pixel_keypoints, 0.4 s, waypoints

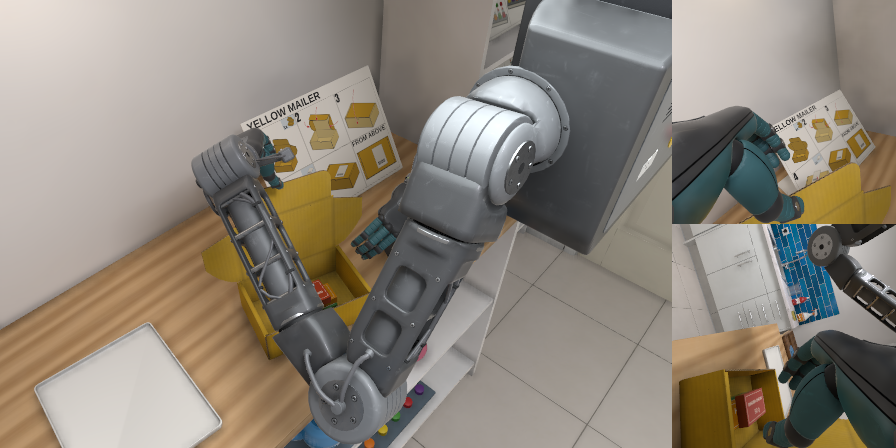R 67 42 1093, -64 56 53, -31 44 -84, 48, tips 15 16 124, 21 79 126, 4 79 125, -12 79 122. L -112 -97 976, 31 38 87, 30 83 -47, 44, tips 15 -17 124, 21 -76 125, 4 -77 125, -13 -77 121. Base. Camera 1794, -1 -74 -68

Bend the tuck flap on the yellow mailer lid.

R550501503534545515511562523t500500500i500500500m500499500r500500500 L412360522447435516439391519t500500500i500499500m500499500r500500500 B500500500
